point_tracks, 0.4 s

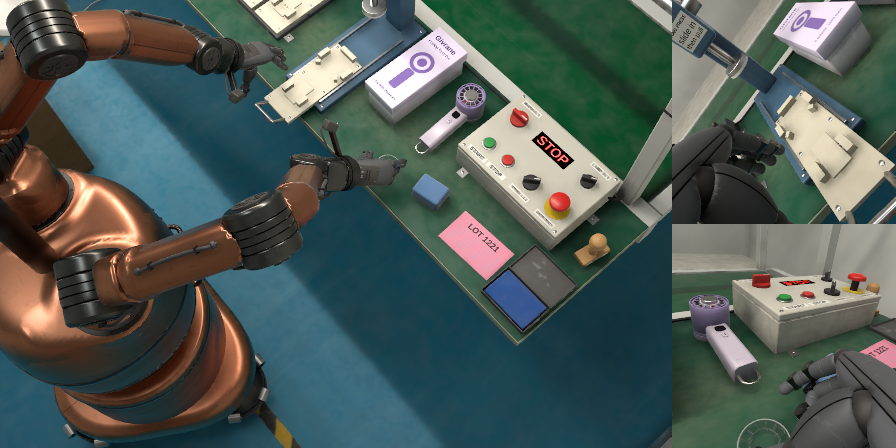R 98 -129 1643, 24 -30 92, 96 23 -18, 36, tips 13 6 105, 13 73 106, 5 37 63, -8 34 56. L -143 -286 1659, 6 39 92, -77 61 -21, 81, tips 13 10 103, 18 -89 104, 3 -89 105, -11 -90 102. Camera 1513, -6 -39 -92
0: (372.7, 172.3, 1.532)
1: (371.2, 154.0, 1.648)
2: (398.9, 160.2, 1.638)
3: (0.013, 0.006, 0.105)
4: (0.013, 0.073, 0.106)
5: (0.005, 0.037, 0.063)
6: (-0.008, 0.034, 0.056)
10: (253.6, 42.5, 1.548)
11: (242.6, 92.8, 1.648)
12: (282.6, 63.7, 1.669)
13: (0.013, 0.010, 0.103)
14: (0.018, -0.089, 0.104)
15: (0.003, -0.089, 0.105)
16: (-0.011, -0.090, 0.102)

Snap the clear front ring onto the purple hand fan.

0: (372.3, 175.8, 1.549)
1: (370.1, 157.4, 1.665)
2: (399.3, 163.8, 1.654)
3: (0.013, 0.004, 0.105)
4: (0.013, 0.075, 0.106)
10: (253.7, 42.5, 1.549)
11: (242.7, 92.8, 1.648)
12: (282.7, 63.7, 1.669)
